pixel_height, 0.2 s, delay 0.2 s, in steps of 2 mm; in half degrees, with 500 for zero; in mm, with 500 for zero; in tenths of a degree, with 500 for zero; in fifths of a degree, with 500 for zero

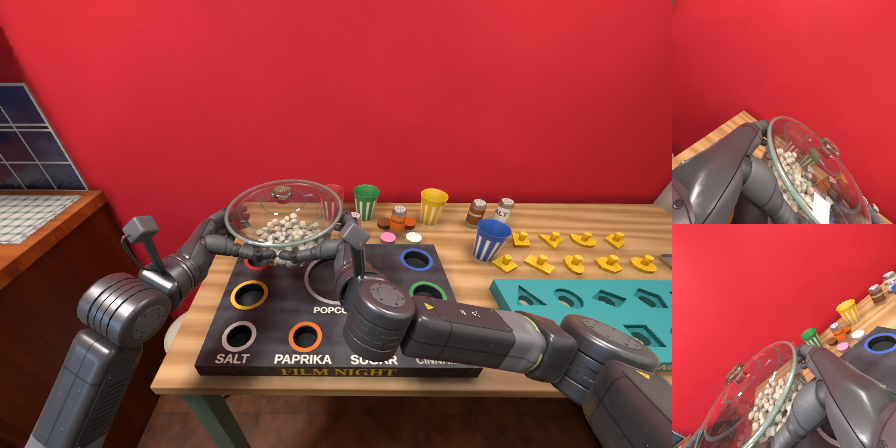R -46 321 397, -79 23 57, 58 -1 81, 96, tips 15 -20 118, 19 123 114, 3 119 118, -12 114 117, -28 111 97. L -139 320 401, 84 23 49, 50 1 -86, 96, tips 14 18 119, 19 -122 114, 3 -118 119, -13 -113 118, -28 -110 98. Base. Head 0 34. Camera 1389, 0 60 80, 100 0 0

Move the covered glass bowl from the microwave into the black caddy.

R308231536501499500500t502503501i503494503m501497501l500501500 L258229536501501500500t502497501i502505503m501502501r500499500l500500500 B499500493 E499500
